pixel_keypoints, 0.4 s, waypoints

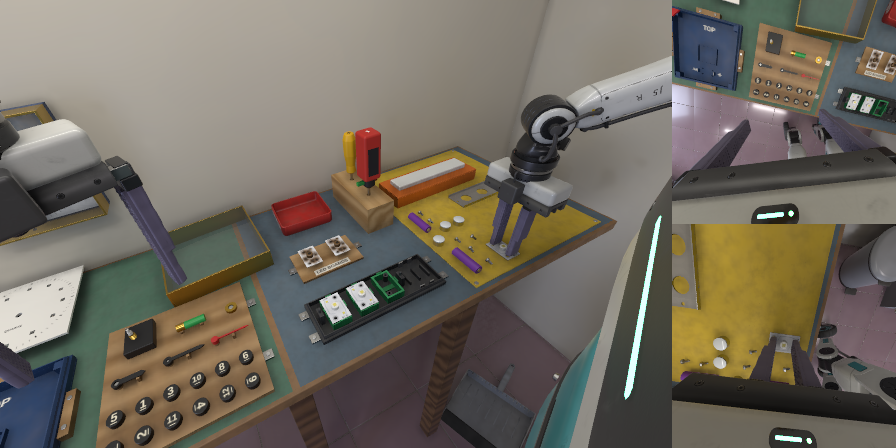R 348 41 633, 9 78 62, 44 53 -72, 28. L -222 86 294, 9 78 62, 66 -51 55, 128. Base. Camera 474, -9 -78 -62

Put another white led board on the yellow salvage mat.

R673433438647503447667523444 L177483499
